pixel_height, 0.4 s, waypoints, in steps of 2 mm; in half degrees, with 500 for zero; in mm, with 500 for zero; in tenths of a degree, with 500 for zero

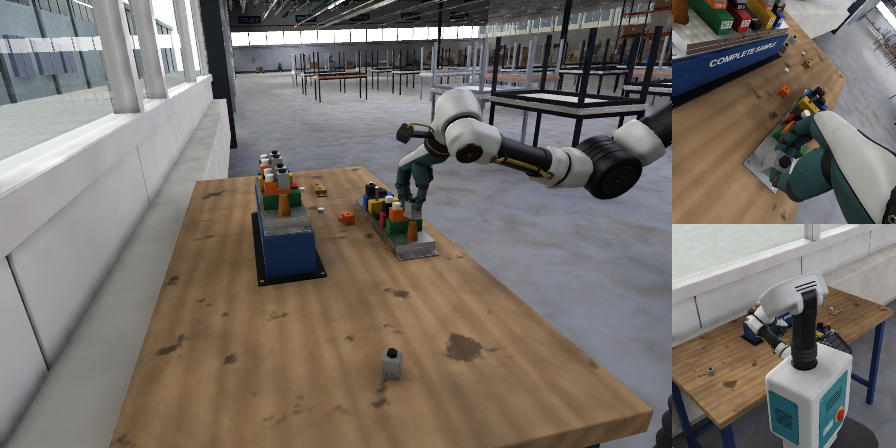R 155 298 850, 0 100 0, -43 0 90, 21, tips 15 30 124, 23 66 125, 5 66 125, -10 43 56, -22 42 51. Base. Camera 1327, -1 37 93, 100 4 0

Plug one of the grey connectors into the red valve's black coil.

R404183520500515500486t503533486i498480493m500483492r500500500l500500500 B500500500
